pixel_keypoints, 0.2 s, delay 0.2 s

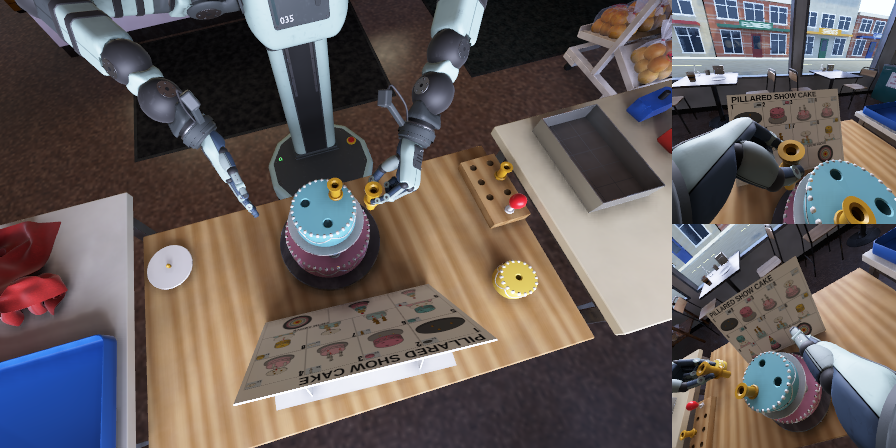R -130 -103 583, 95 4 30, -10 97 20, 25, tips 46 87 63, 22 121 81, 3 129 86, -15 122 82. L 70 -55 583, -69 50 52, -33 -86 39, 9, tips 13 -23 104, 13 -51 106, 6 -37 54, -8 -36 48. Base. Camera 799, -5 -40 -91

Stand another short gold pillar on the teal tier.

R361407500431401501429433499t500500500i500499500m500500500r500499501 L553439470499469489500483494t501491498i501508498m500500500r500500500 B500500500
